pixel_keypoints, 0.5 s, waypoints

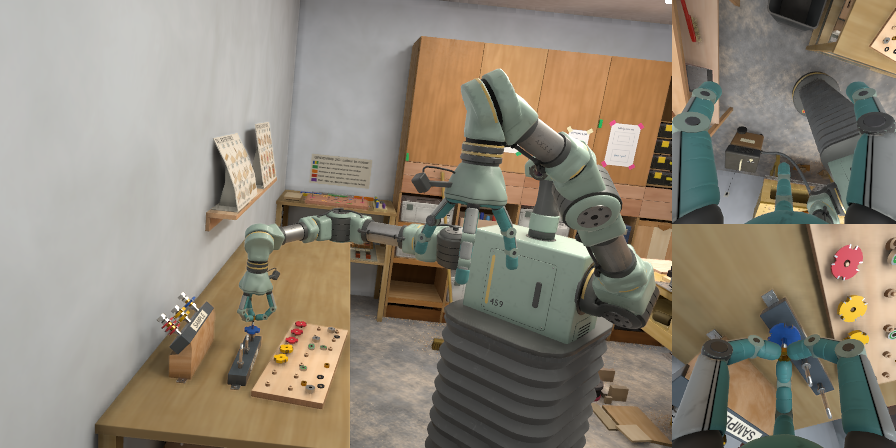R -237 275 1498, -10 97 22, 48 24 -84, 9, tips 0 -12 131, 11 6 131, -11 7 131. L 197 56 800, -10 97 22, -69 -23 69, 142, tips 0 82 147, 71 -41 147, -71 -41 147. Base. Camera 711, 10 -97 -22

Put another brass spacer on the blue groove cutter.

R419589502415646499418650505t500509493i485493489m514492489 L639437500 B500500500
